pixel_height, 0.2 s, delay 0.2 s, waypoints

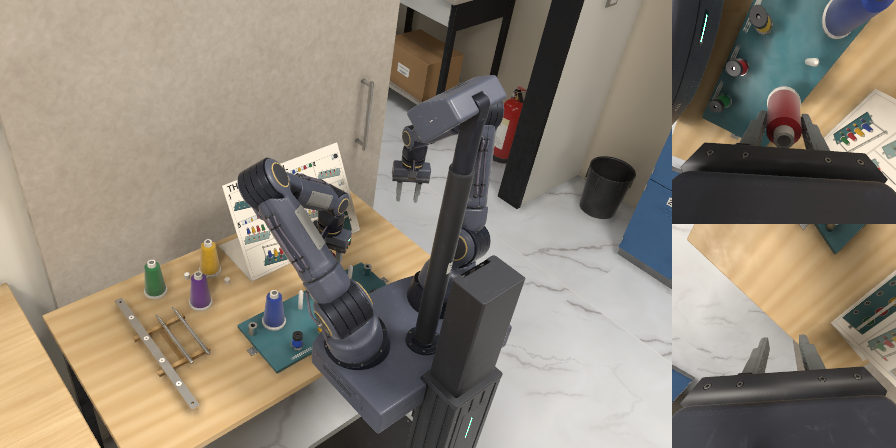R 303 1256 1643, 0 100 -1, -100 0 3, 43. L 61 1291 1369, 0 100 0, -93 0 37, 48. Base. Camera 1436, 4 64 77, 100 -7 0

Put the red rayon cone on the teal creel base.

R406196180500500500500 L327261147500500500485 B500500500
